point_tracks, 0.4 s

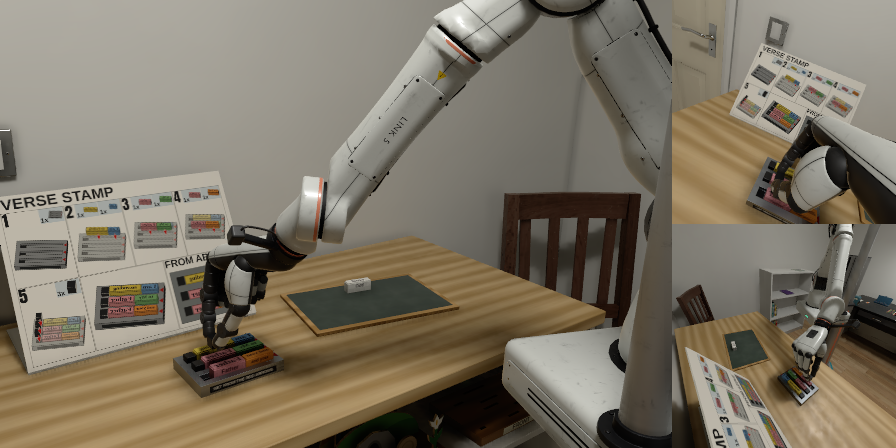R -190 170 1003, -31 93 21, -58 -36 73, 3, tips 21 49 176, 22 83 178, 10 64 89, -15 61 79, -31 60 72. Camera 548, 2 -96 -29
0: (235.2, 261.1, 0.978)
1: (217.6, 334.5, 0.994)
2: (211.1, 327.3, 1.011)
3: (0.021, 0.049, 0.176)
4: (0.022, 0.083, 0.178)
5: (0.010, 0.064, 0.089)
6: (-0.015, 0.061, 0.079)
7: (-0.031, 0.060, 0.072)

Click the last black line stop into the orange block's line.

0: (223.2, 279.8, 0.969)
1: (205.4, 354.1, 0.982)
2: (199.8, 348.0, 0.997)
3: (0.022, 0.059, 0.173)
4: (0.024, 0.074, 0.175)
5: (0.009, 0.063, 0.089)
6: (-0.015, 0.062, 0.079)
